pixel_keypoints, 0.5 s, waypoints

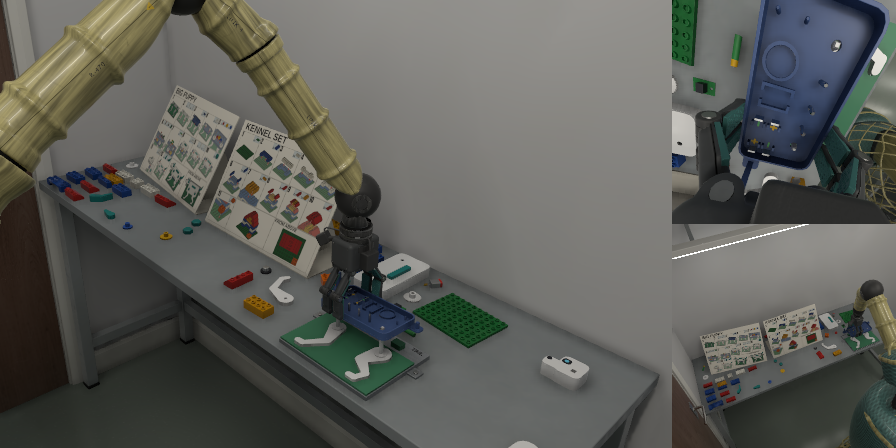R 33 157 1307, -3 91 42, -73 26 -63, 96. Base. Camera 781, 3 -90 -43

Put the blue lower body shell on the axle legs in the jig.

R518544504533610502497638506 B500500500
